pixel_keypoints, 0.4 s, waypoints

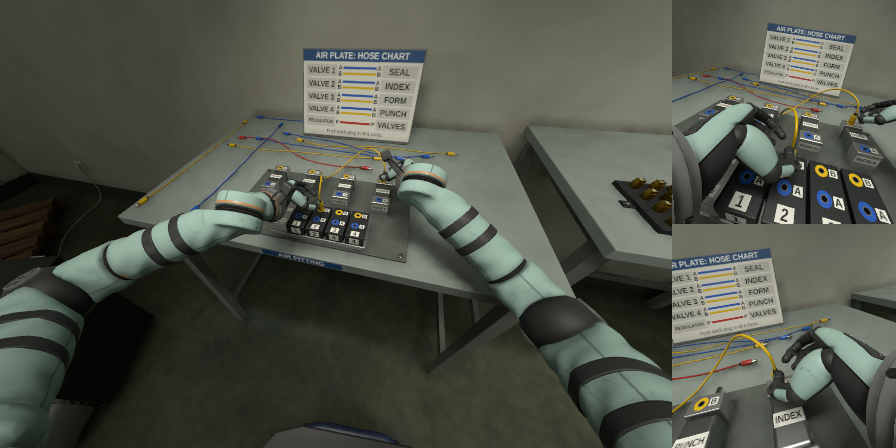R 135 -138 601, -50 -3 86, 73 -56 40, 7, tips 15 25 90, 15 54 91, 5 36 61. L -43 -58 531, 79 20 58, 29 71 -64, 7, tips 15 -25 90, 15 -53 92, 5 -37 59. Base. Head 9 33. Camera 419, -3 -69 -73

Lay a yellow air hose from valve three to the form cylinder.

R604364336556404366564393375t500497500i500504500m500500501 L396388360452439388451424401t500503500i500497500m500501504 B500500500
